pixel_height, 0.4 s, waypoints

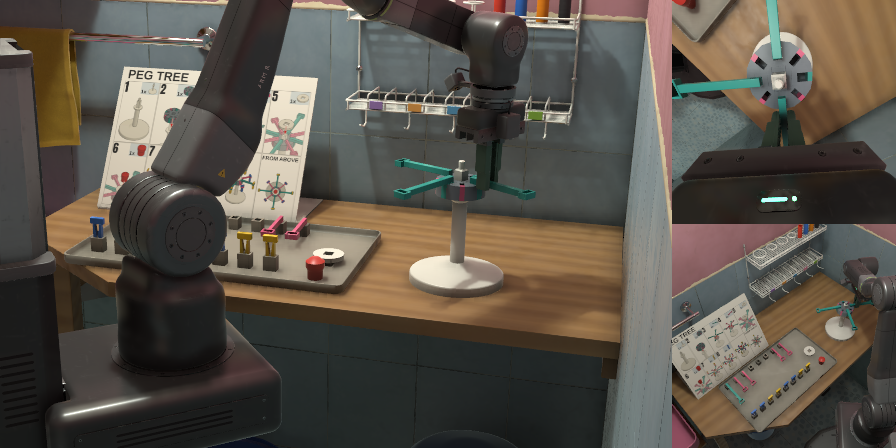R 242 426 1522, -1 100 1, 75 0 66, 9. Base. Camera 609, 0 31 95, 100 -1 0

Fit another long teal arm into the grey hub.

R486181183500500500515 B500500500
